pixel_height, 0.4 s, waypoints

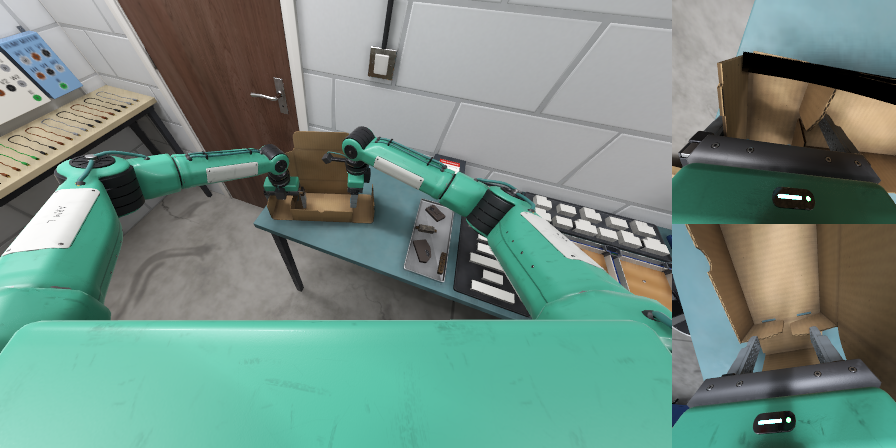R 62 592 517, 0 100 0, 6 0 100, 74. L -177 656 529, 4 100 -1, 100 -4 -4, 110. Base. Head 0 56. Camera 672, 0 83 56, 100 0 0

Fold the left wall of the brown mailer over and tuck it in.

R352196072500500500501 L289198043500500493499 B500500500 E500500
